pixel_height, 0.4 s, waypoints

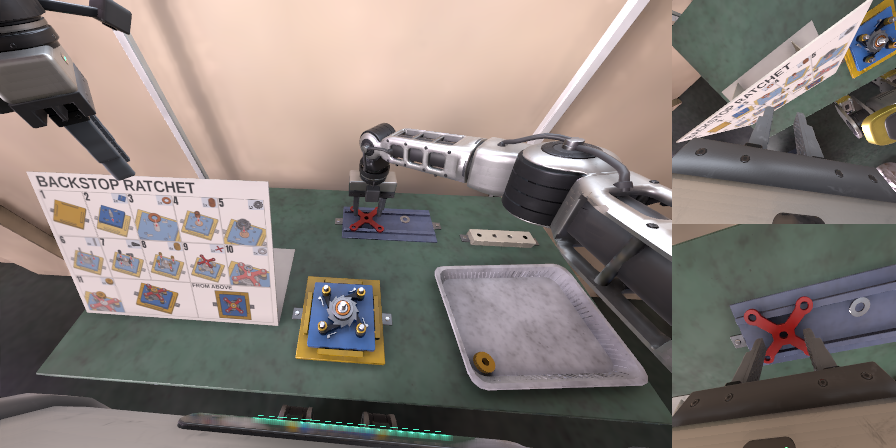R 88 455 428, 0 100 -1, 100 0 -6, 53. L -282 170 248, 0 100 0, 63 1 -78, 30. Base. Head 4 50. Camera 501, 0 77 64, 100 0 0

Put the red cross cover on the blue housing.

R365216025500500500500 L117161331 B500500500 E499500
